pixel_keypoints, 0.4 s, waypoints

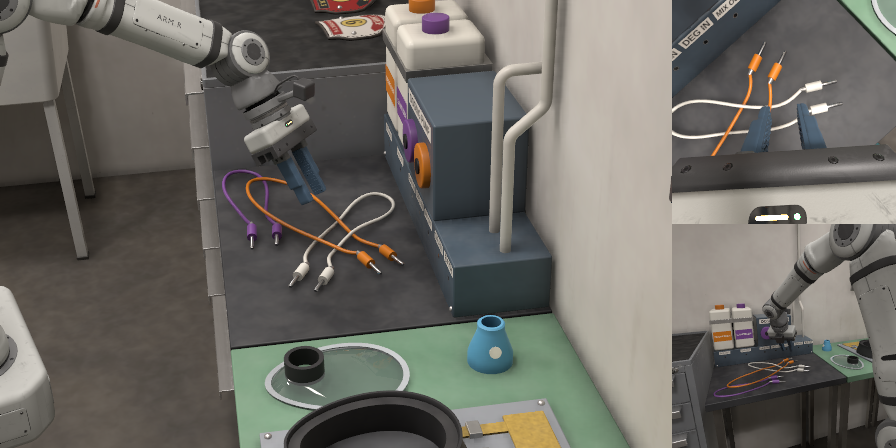R -38 -50 1676, 47 87 19, -49 43 -76, 28. Base. Camera 1677, -4 -88 -48

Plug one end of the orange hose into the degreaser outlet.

R494364516530470499503483508 B500500500
